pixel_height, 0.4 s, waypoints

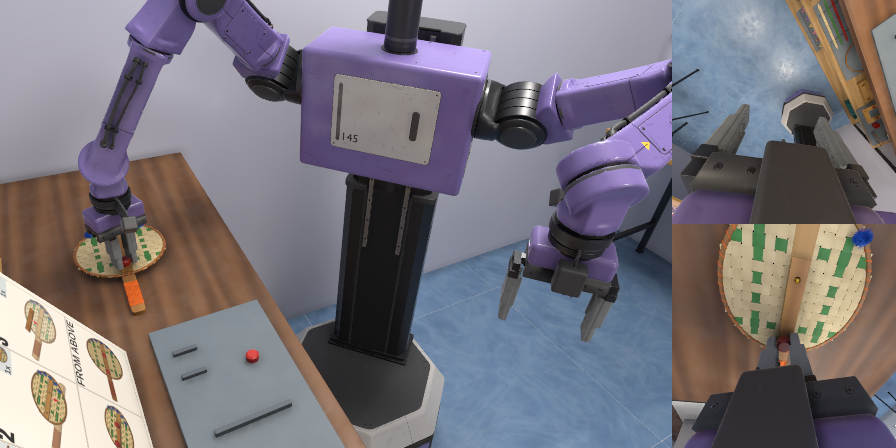R -370 677 804, 0 100 -1, 67 0 74, 19. L 305 487 499, 0 100 0, -95 0 31, 94. Base. Camera 712, 4 58 82, 100 -6 0

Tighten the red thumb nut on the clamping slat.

R123258034500560500481 L544316225 B500500500
